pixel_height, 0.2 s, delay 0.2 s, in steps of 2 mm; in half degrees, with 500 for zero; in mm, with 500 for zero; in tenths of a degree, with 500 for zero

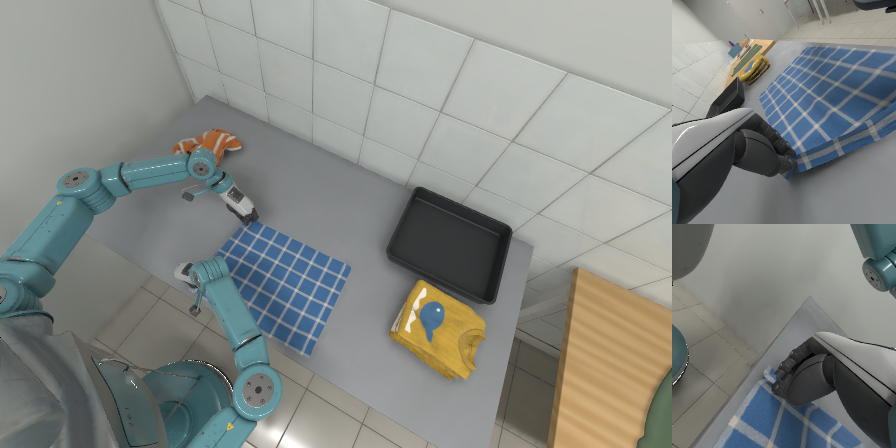R -339 898 270, 1 100 0, -89 1 45, 1, tips 15 40 123, 20 56 124, 4 57 124. L -222 860 467, 0 100 0, -89 0 45, 0, tips 15 -38 126, 20 -53 126, 4 -52 126. Base. Camera 1692, 6 88 47, 100 -7 0

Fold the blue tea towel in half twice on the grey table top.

R198284398500500499499t502512496i500492497m500496499 L245219417t502479492i499513495m500507496 B500500500
